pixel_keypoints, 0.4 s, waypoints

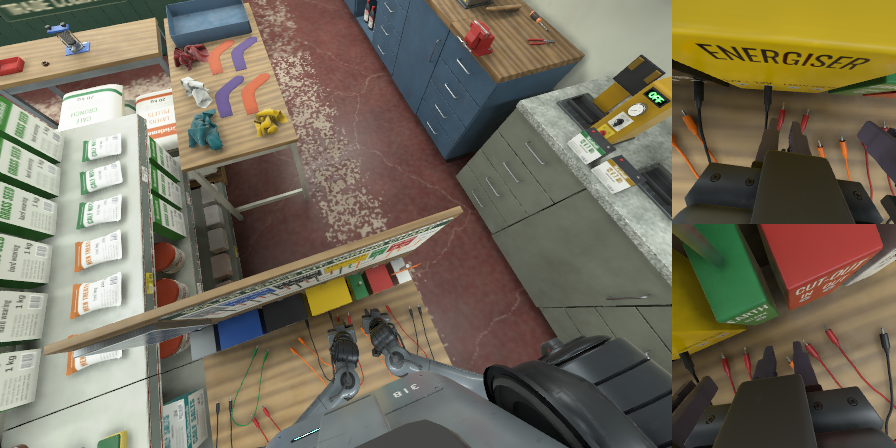R 141 359 906, -4 1 100, 99 -10 4, 26. L 15 400 892, -7 1 100, 98 -20 7, 18. Base. Camera 1061, 0 -36 -93

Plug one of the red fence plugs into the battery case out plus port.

R540650500528631500539629500 L507679496506655496500657497
